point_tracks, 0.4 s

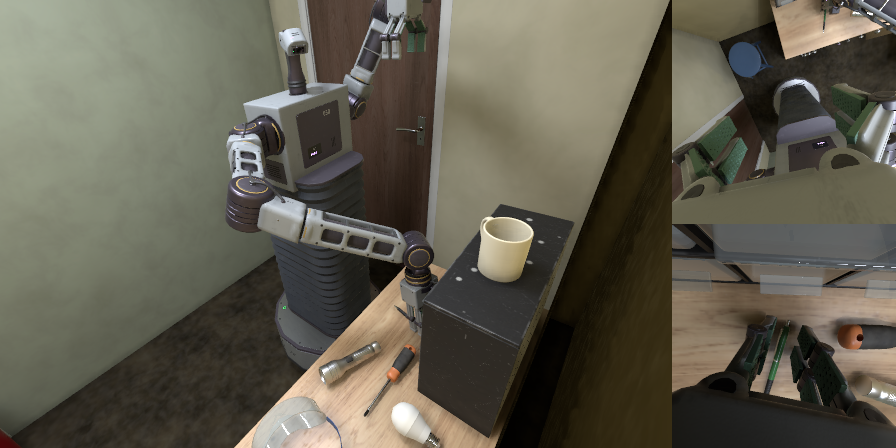R 234 267 854, 20 89 42, -82 38 -42, 31. L 181 -444 842, 10 83 55, -65 47 -59, 112. Camera 1563, -10 -83 -55
0: (418.4, 286.7, 0.804)
1: (429.1, 317.9, 0.864)
2: (415.7, 327.8, 0.843)
10: (404.3, -0.5, 0.777)
11: (389.8, 58.9, 0.803)
12: (416.1, 50.9, 0.882)

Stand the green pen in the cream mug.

0: (418.7, 289.6, 0.808)
1: (429.4, 320.5, 0.869)
2: (416.0, 330.4, 0.847)
10: (404.3, -0.5, 0.777)
11: (389.8, 58.9, 0.803)
12: (416.0, 50.8, 0.882)
